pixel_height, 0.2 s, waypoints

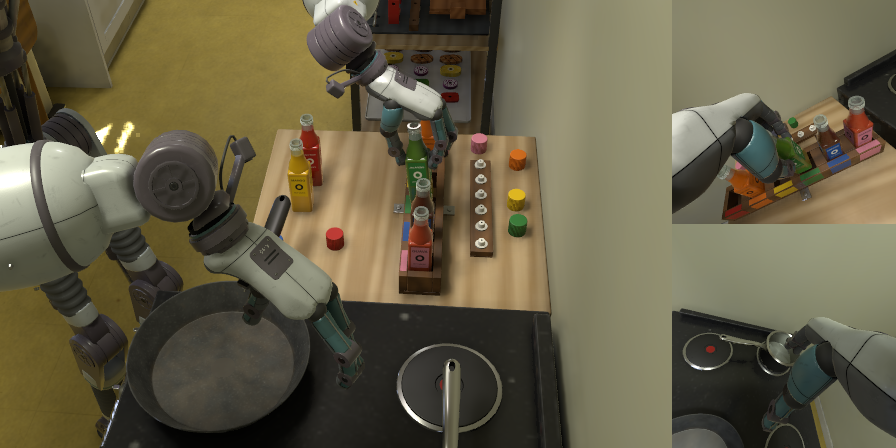R -84 762 569, 0 100 0, 83 0 -55, 119, tips 21 -14 152, 30 130 154, 6 130 155. L 95 929 1083, 8 99 -11, -99 9 12, 35, tips 21 -29 153, 34 -83 155, 9 -84 154. Base. Camera 1084, -4 71 70, 100 5 0

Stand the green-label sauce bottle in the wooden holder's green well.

R299336324500500500500i500500500m500500500 L420158154499500499486t503479495i499512497m499508498 B500500500
